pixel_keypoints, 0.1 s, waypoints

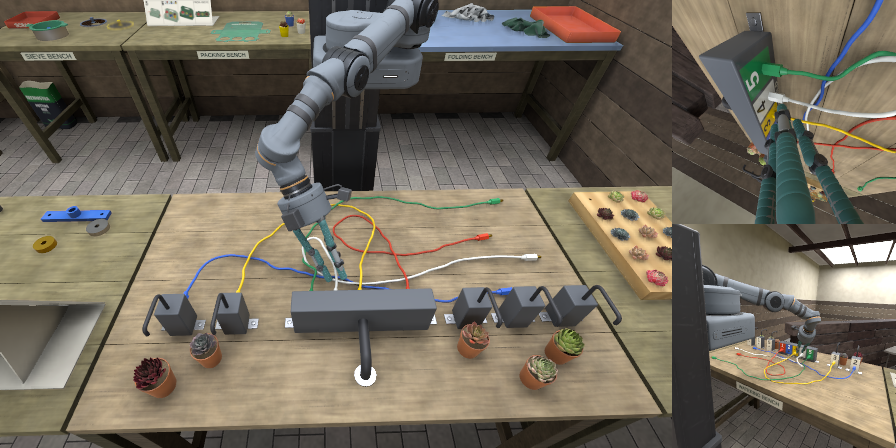R 1 107 768, 40 87 29, -57 -2 82, 28. Base. Camera 719, 0 -69 -72

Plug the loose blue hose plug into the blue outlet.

R492503495522572501508569499 B500500501
